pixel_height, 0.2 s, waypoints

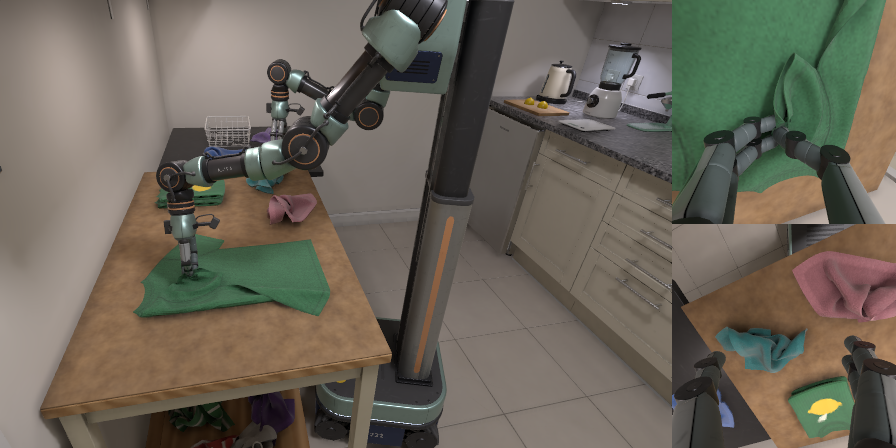R -170 452 1334, 0 100 0, -9 0 -100, 126, tips 0 -75 146, 12 74 147, -12 74 147. L -326 600 771, 8 95 -30, 26 -31 -92, 0, tips 0 -3 141, 12 -13 146, -12 -13 145. Base. Camera 632, 3 50 87, 100 -5 0

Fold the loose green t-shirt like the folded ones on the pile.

R280142180 L188272032t500484490i500518493m500517492 B500500500
